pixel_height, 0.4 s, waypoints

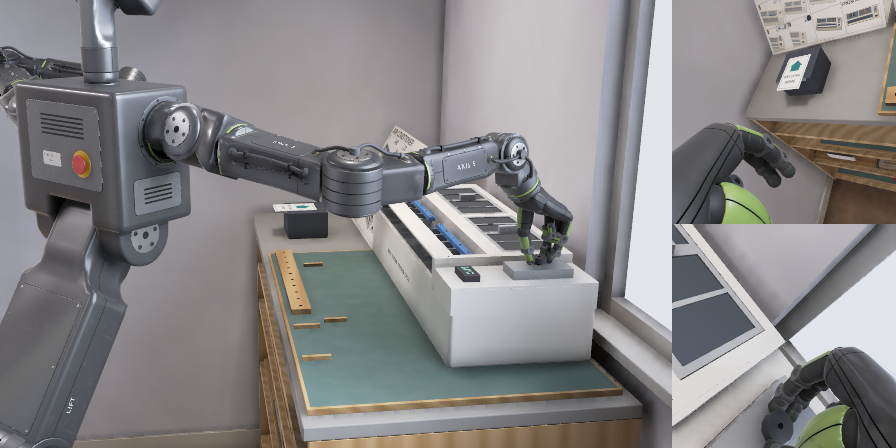R 362 442 1430, 0 100 -1, 88 1 47, 20, tips 14 31 124, 24 65 126, 6 66 125, -10 40 61, -21 40 55. L -388 390 1976, 0 100 1, -60 1 -80, 47, tips 15 -16 125, 24 -78 126, 6 -78 126, -10 -40 66, -21 -39 59. Base. Camera 639, 0 26 97, 100 -1 0

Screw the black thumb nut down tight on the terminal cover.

R538254198500580500485t504519493i498489497m499491497r500501496l500501497 L171163249500500500499t500500500i500499500m500499500r500500500l500500500 B500500500
